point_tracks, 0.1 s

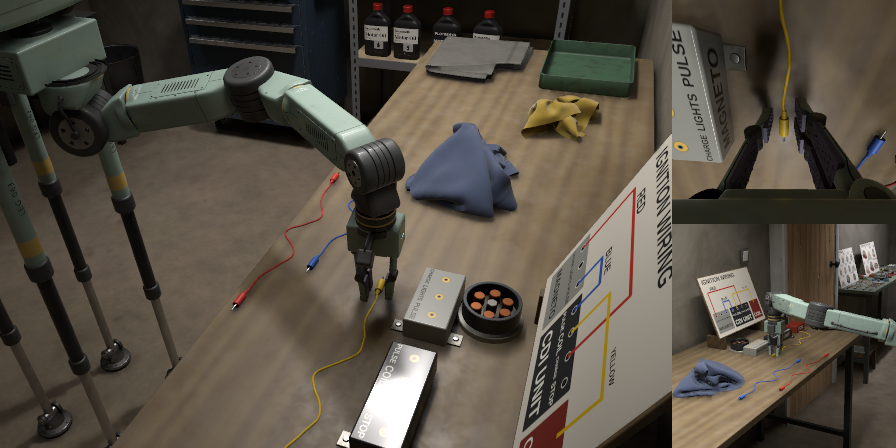R 71 108 1037, 6 78 62, -96 -13 26, 27. Base. Camera 712, -5 -81 -58
0: (375.2, 231.5, 0.962)
1: (390.3, 288.2, 1.030)
2: (363.4, 283.9, 1.043)
base: (0.000, 0.000, 0.000)

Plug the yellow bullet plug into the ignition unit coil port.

0: (374.9, 232.8, 0.963)
1: (382.6, 287.8, 1.035)
2: (371.2, 286.0, 1.040)
